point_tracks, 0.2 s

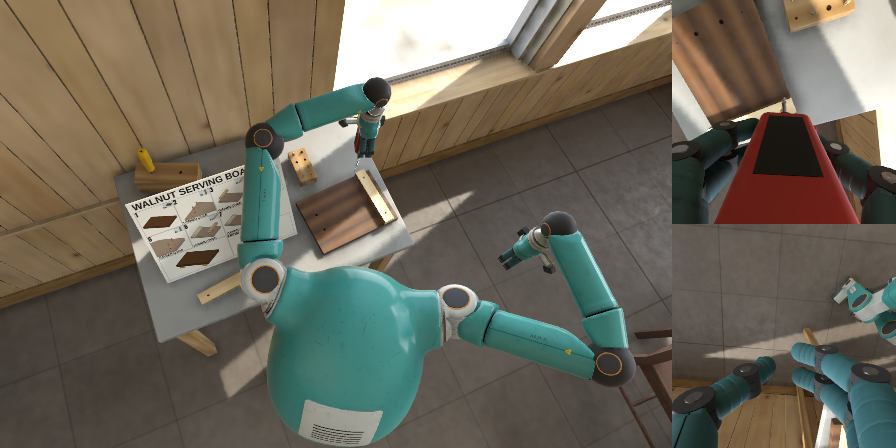R 483 95 1230, -9 37 92, -86 44 -26, 13, tips 0 -16 145, 12 14 147, -12 14 146. L 78 -234 1310, -9 37 92, -7 -93 37, 35, tips 0 27 145, 12 -26 146, -12 -26 146. Base. Camera 1359, 9 -38 -92
0: (532.4, 242.9, 1.119)
1: (515.2, 254.7, 1.234)
2: (506.3, 260.2, 1.225)
3: (0.000, -0.016, 0.145)
4: (0.012, 0.014, 0.147)
5: (-0.012, 0.014, 0.146)
10: (368.2, 119.2, 1.200)
11: (360.7, 135.2, 1.321)
12: (362.4, 151.5, 1.300)
13: (0.000, 0.027, 0.145)
14: (0.012, -0.026, 0.146)
15: (-0.012, -0.026, 0.146)
base: (0.000, 0.000, 0.000)

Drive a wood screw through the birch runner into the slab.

0: (532.6, 243.0, 1.118)
1: (515.3, 254.8, 1.233)
2: (506.3, 260.3, 1.225)
5: (-0.012, 0.014, 0.147)
10: (378.2, 122.2, 1.209)
11: (370.3, 139.9, 1.327)
12: (371.6, 151.7, 1.312)
13: (0.000, -0.007, 0.129)
14: (0.012, 0.000, 0.136)
15: (-0.012, 0.000, 0.137)
